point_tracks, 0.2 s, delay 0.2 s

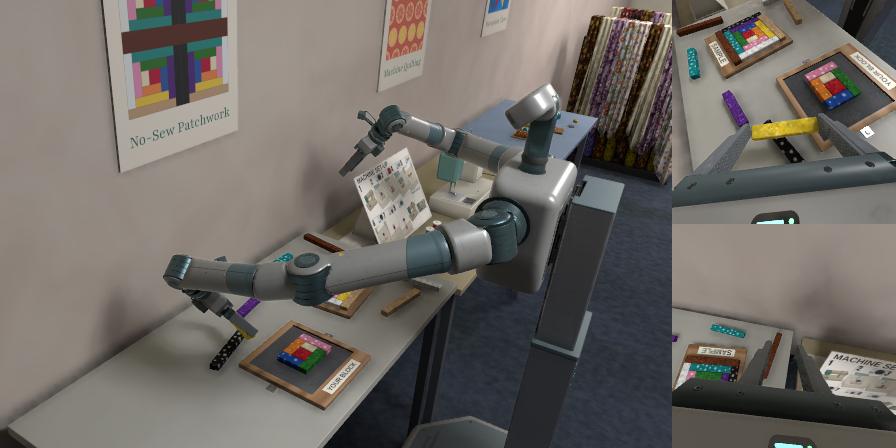R 39 -188 2103, -55 57 61, 49 -37 79, 45. L -263 259 1664, 44 55 71, 60 41 -69, 124. Base. Camera 1106, 7 -89 -46
0: (366.4, 146.1, 2.030)
1: (341.7, 171.4, 2.078)
2: (350.6, 165.8, 2.129)
10: (213.3, 297.3, 1.578)
11: (252.2, 331.5, 1.614)
12: (226.2, 304.4, 1.713)
base: (0.000, 0.000, 0.000)

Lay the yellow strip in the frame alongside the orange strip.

10: (223.6, 291.9, 1.601)
11: (255.7, 333.4, 1.605)
12: (248.0, 303.7, 1.722)
